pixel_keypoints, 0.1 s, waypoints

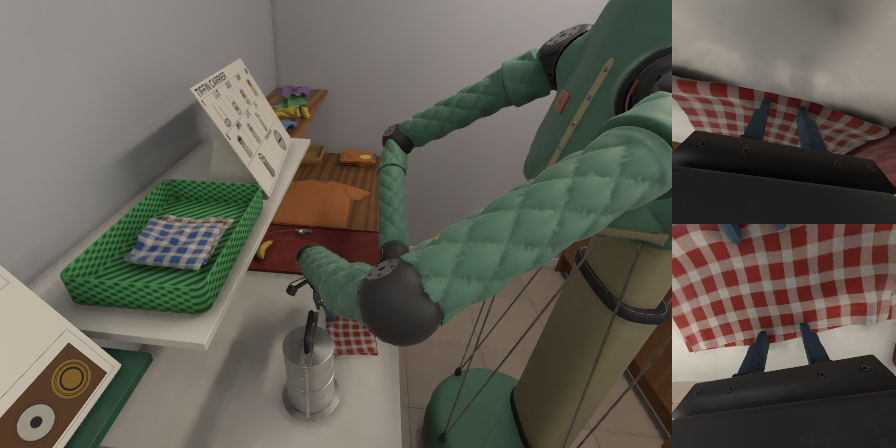R 109 262 1094, -25 82 52, -4 -54 84, 44. L -15 264 1087, 23 81 54, -4 -55 84, 38. Base. Camera 827, 2 -84 -54

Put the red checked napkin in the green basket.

R546583499535638499533615499 L484587500494617503494642496 B500500500
